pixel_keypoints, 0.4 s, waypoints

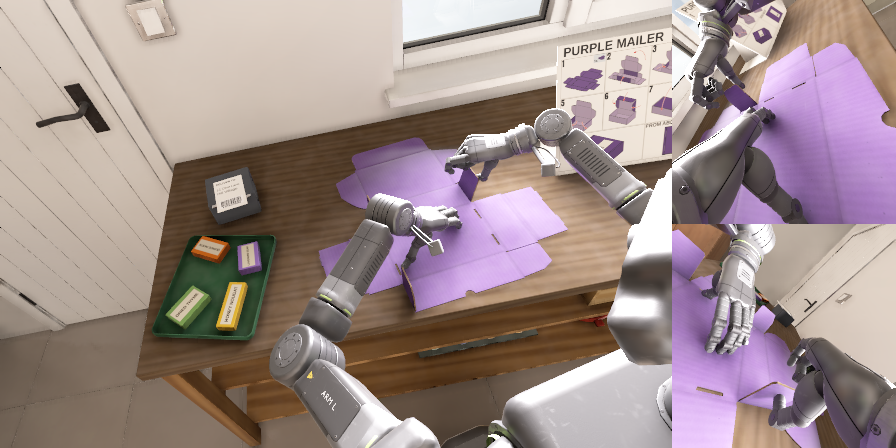R 302 -114 987, -31 50 81, -95 -20 -24, 29, tips 16 16 107, 16 78 107, 6 43 74, -10 40 66, -21 39 60. L 221 55 938, 15 63 76, -78 55 -30, 96, tips 15 37 105, 21 -130 107, 4 -131 108, -13 -131 104, -30 -124 85. Base. Camera 770, -14 -64 -75

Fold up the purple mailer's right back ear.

R616401513607450512591448520t500500500i500500500m500500500r500500500l500500500 L596489510575561507610519508t498496504i500500500m501509506r500500500l500499499 B500500500
